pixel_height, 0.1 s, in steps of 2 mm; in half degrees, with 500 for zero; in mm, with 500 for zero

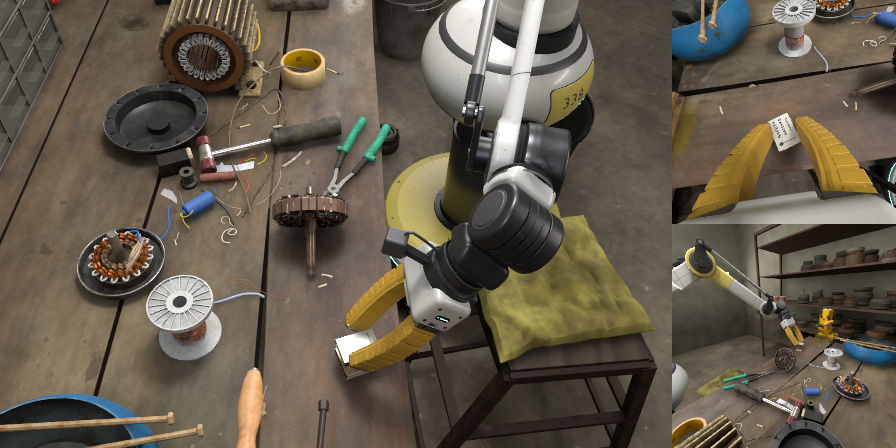R 19 720 418, -60 80 -4, -7 0 100, 35. Camera 1526, -1 76 65, 100 1 0

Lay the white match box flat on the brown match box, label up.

R356348395500500500497
